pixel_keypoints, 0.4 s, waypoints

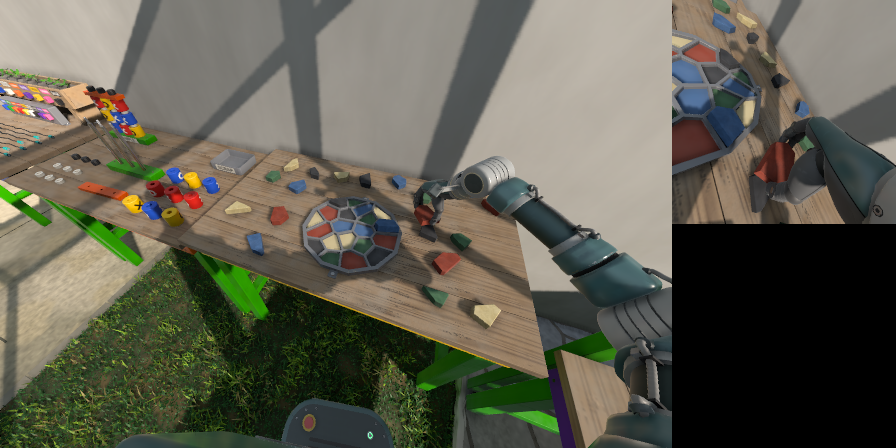R 268 -36 671, 1 67 74, -29 -70 65, 59, tips 15 8 124, 24 82 125, 6 83 125, -10 42 56, -22 42 51. Base. Camera 552, 0 -67 -74

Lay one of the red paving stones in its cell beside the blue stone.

R574447454574502480554489440t501520498i499491499m500491499r500500500l501499501 B500500500
